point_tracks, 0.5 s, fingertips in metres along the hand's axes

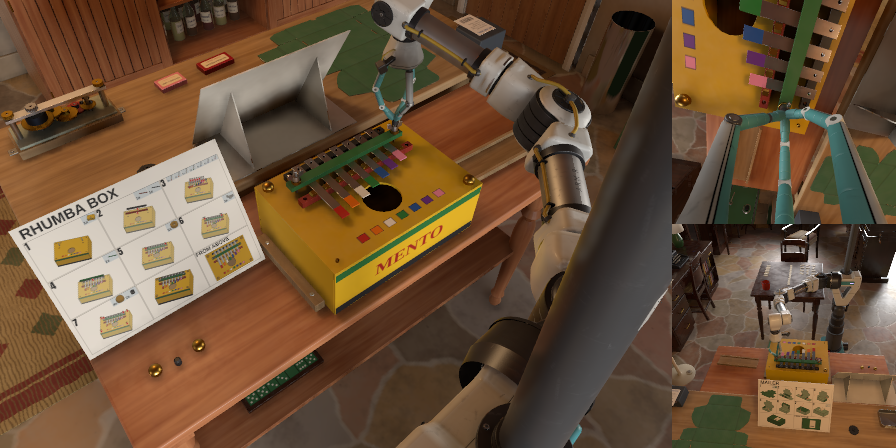R 139 -251 1239, -1 65 76, -37 -71 60, 0, tips 0 -3 199, 5 5 200, -5 5 199. Base. Camera 1759, 0 -66 -76
0: (400.3, 69.8, 1.148)
1: (396.8, 117.3, 1.232)
2: (393.1, 112.3, 1.245)
3 thumb: (0.000, -0.003, 0.199)
4 index: (0.005, 0.005, 0.200)
5 middle: (-0.005, 0.005, 0.199)
base: (0.000, 0.000, 0.000)

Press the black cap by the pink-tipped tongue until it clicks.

0: (399.4, 69.6, 1.149)
1: (396.3, 117.2, 1.233)
2: (392.5, 112.2, 1.245)
3 thumb: (0.000, 0.006, 0.196)
4 index: (-0.005, -0.002, 0.196)
5 middle: (0.005, -0.003, 0.196)
